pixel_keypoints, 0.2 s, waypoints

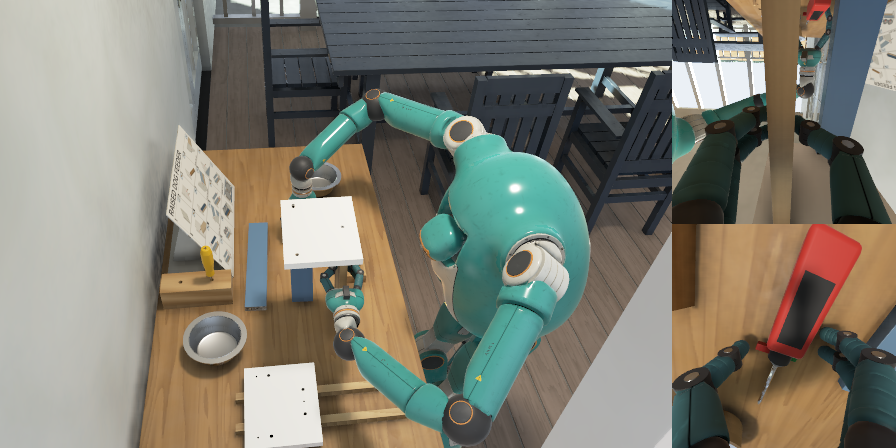R -106 10 1809, -3 73 69, -88 30 -36, 78, tips 0 -48 146, 12 47 147, -12 47 147. L 13 105 1426, -7 -67 74, -100 0 -10, 11, tips 0 14 145, 12 -15 146, -12 -14 146. Base. Camera 1283, 4 -73 -68

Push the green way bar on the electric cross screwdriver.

R465463502480498503451512501i500500500m500500500 L508618500500562500508562500t500466479i500534479m500527487 B500500500
